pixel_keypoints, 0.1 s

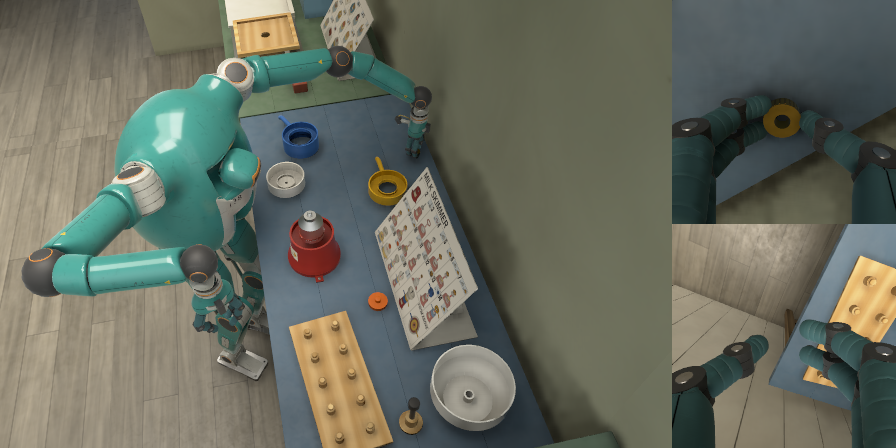R -256 221 1311, 4 62 78, 80 -49 35, 24, tips 0 -21 145, 12 20 146, -12 20 146. L 283 -262 2064, 4 62 78, 47 -70 53, 23, tips 0 20 146, 12 -18 147, -12 -21 147. Base. Camera 1470, -4 -63 -78

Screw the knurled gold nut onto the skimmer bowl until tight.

R375603500377654499395636501t500500500i500500500m500500500 L581349499580384497577391501t500490497i500504498m500506498
